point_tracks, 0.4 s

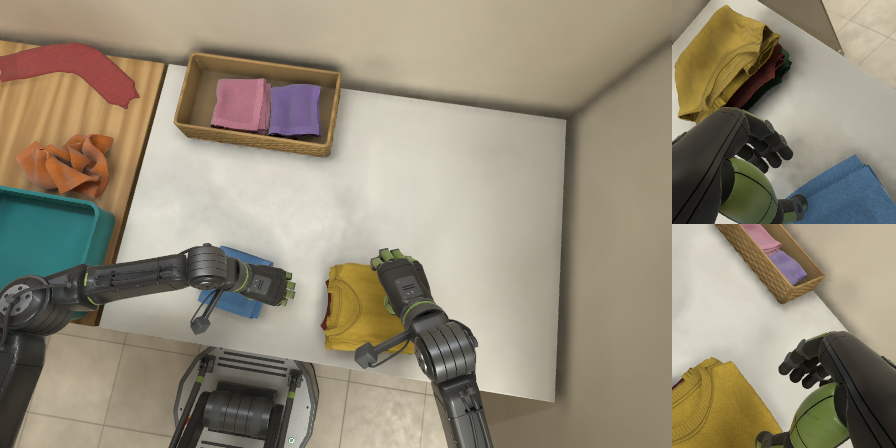R 90 117 701, -7 21 97, -26 -95 19, 60, tips 15 9 124, 21 84 125, 4 85 125, -12 85 122, -28 87 110. L -154 156 846, -10 16 98, -95 -32 -5, 36, tips 15 -21 124, 21 -72 125, 4 -72 125, -12 -73 122, -27 -75 109. Base. Camera 897, 0 -19 -98
0: (397.3, 280.6, 0.584)
1: (388.6, 305.4, 0.693)
2: (376.8, 264.0, 0.708)
3: (0.015, 0.009, 0.124)
4: (0.021, 0.084, 0.125)
5: (0.004, 0.085, 0.125)
6: (-0.012, 0.085, 0.122)
7: (-0.028, 0.087, 0.110)
10: (263.4, 292.2, 0.729)
11: (256.3, 287.4, 0.845)
12: (279.8, 295.0, 0.848)
13: (0.015, -0.021, 0.124)
14: (0.021, -0.072, 0.125)
15: (0.004, -0.072, 0.125)
16: (-0.012, -0.073, 0.122)
17: (-0.027, -0.075, 0.109)
base: (0.000, 0.000, 0.000)

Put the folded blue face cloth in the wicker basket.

0: (397.4, 280.7, 0.584)
1: (388.7, 305.4, 0.693)
2: (376.9, 264.1, 0.708)
5: (0.004, 0.085, 0.126)
6: (-0.013, 0.084, 0.121)
10: (258.1, 290.9, 0.707)
11: (249.6, 285.4, 0.825)
12: (281.9, 295.8, 0.825)
13: (0.015, -0.011, 0.124)
14: (0.021, -0.082, 0.125)
15: (0.004, -0.082, 0.125)
16: (-0.012, -0.083, 0.122)
17: (-0.027, -0.085, 0.109)
